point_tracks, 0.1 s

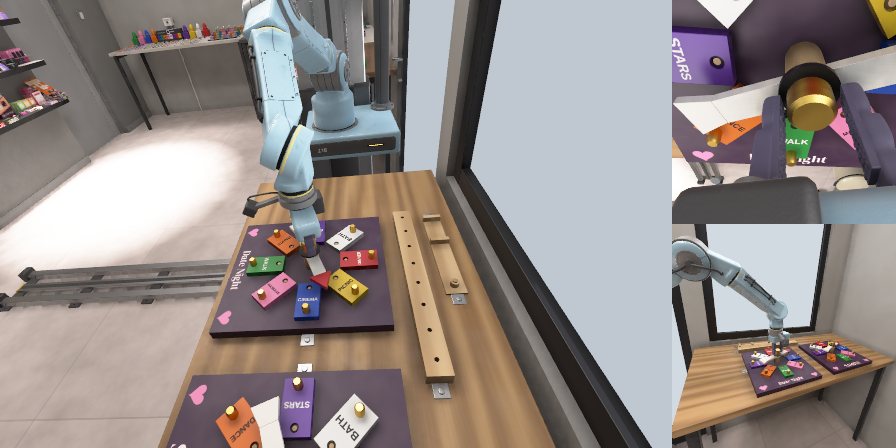R -59 26 631, 11 78 62, 26 58 -77, 35. Base. Camera 471, -10 -78 -62
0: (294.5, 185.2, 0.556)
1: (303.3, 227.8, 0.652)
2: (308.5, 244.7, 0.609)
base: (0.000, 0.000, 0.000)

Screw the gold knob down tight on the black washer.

0: (294.7, 186.2, 0.555)
1: (304.4, 231.1, 0.645)
2: (307.8, 243.1, 0.615)
